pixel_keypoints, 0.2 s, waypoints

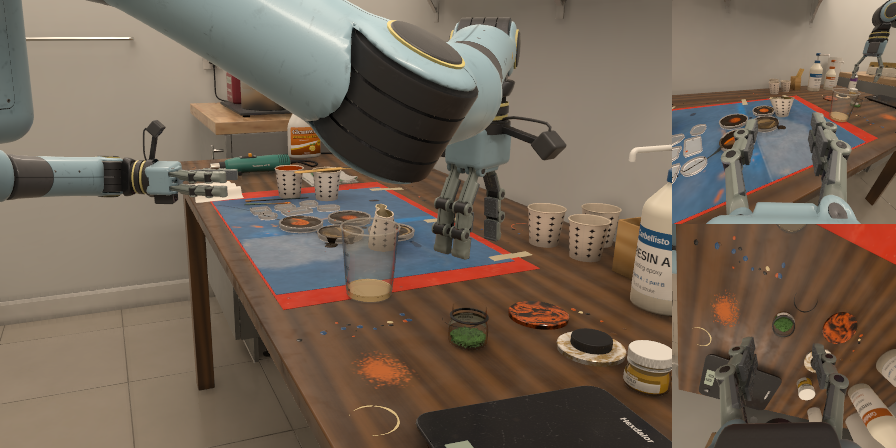R 169 22 784, 1 96 29, 72 -20 66, 70. L -198 -82 1168, 100 3 -9, -9 29 -95, 66. Camera 1144, 0 -96 -29

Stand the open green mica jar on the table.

R641367496613524495655501496 L329430500386440500398425500
